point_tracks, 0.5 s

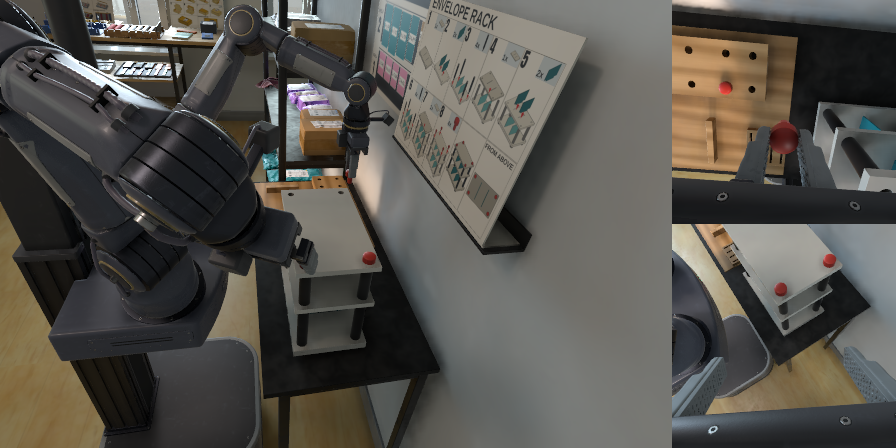R -89 37 490, 9 33 94, 96 23 -18, 110. L 41 -148 1056, -8 80 59, 21 59 -78, 25. Base. Camera 772, 9 -80 -59
0: (233.9, 220.2, 0.378)
1: (219.8, 239.8, 0.502)
2: (313.5, 264.9, 0.479)
10: (354.7, 128.1, 0.985)
11: (351.8, 173.4, 1.038)
12: (347.9, 165.4, 1.074)
base: (0.000, 0.000, 0.000)

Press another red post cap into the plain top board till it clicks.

10: (351.0, 111.6, 0.869)
11: (346.5, 161.1, 0.932)
12: (344.6, 157.3, 0.947)
